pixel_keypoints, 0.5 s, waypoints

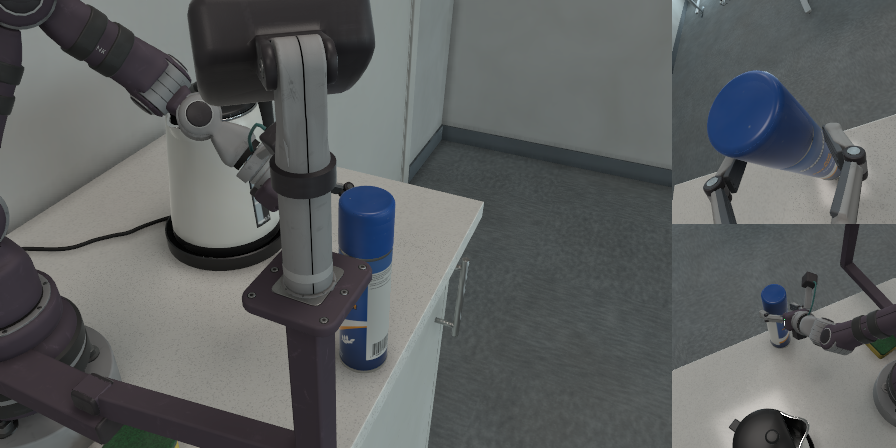R 15 12 618, 77 61 19, -43 71 -55, 65. Camera 536, -1 -82 -58

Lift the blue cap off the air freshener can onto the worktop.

R444374496543475480515531471
